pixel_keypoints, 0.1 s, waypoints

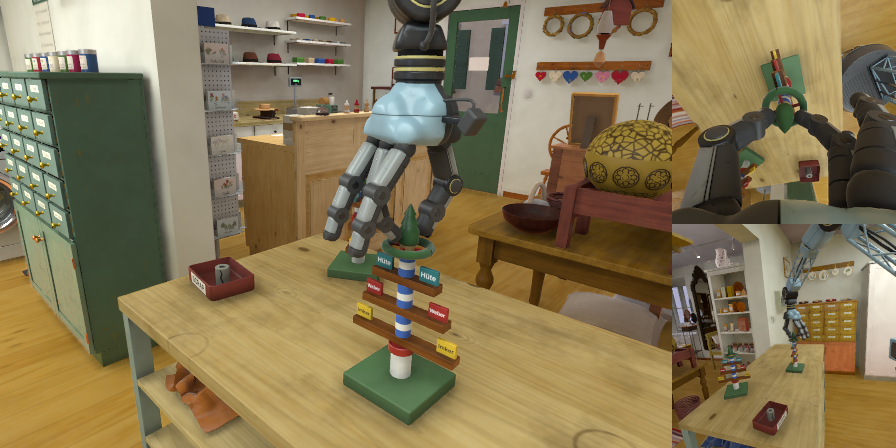R 96 -1 589, -1 95 31, -89 13 -44, 25, tips 0 -25 175, 30 94 177, 0 24 178, -30 97 176. Camera 431, 1 -95 -31

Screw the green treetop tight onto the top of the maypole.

R578357499584491510560503489t500496500i500500500m500503500r500500500
